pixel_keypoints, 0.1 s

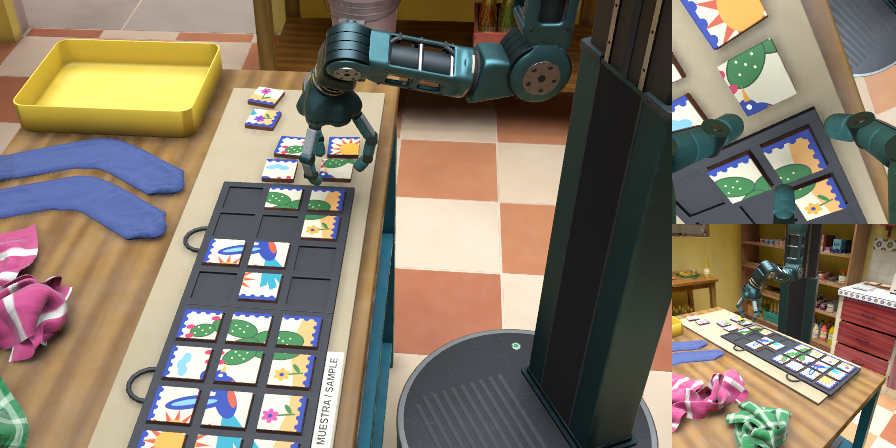R -7 -98 1385, 3 77 64, 45 56 -70, 70, tips 0 -43 152, 37 22 152, -38 22 152. Base. Camera 879, -3 -77 -64

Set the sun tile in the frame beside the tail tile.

R496286529492358530508404526t500500500i501501500m501500500 B500500500
